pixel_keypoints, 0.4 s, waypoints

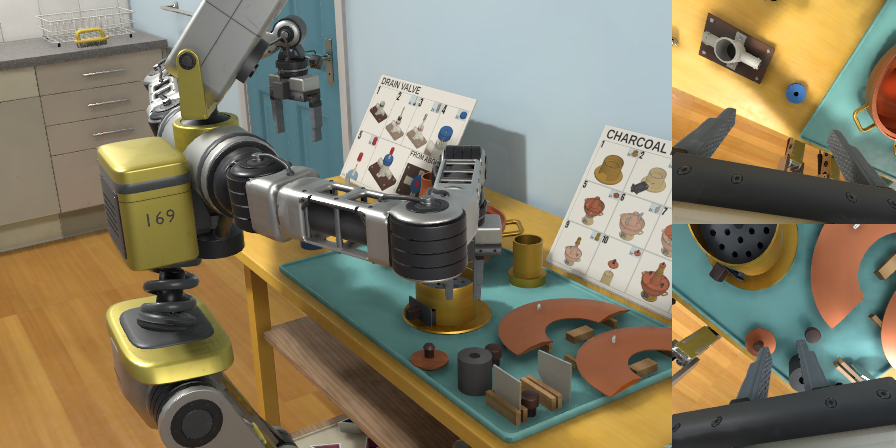R 197 103 1352, 7 89 45, 99 -2 -11, 31. L -81 -197 1850, 6 93 35, 68 22 -70, 110. Base. Camera 712, -6 -93 -35

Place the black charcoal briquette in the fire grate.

R635547457618658451652657451 L457277500480367500442354501 B500500500
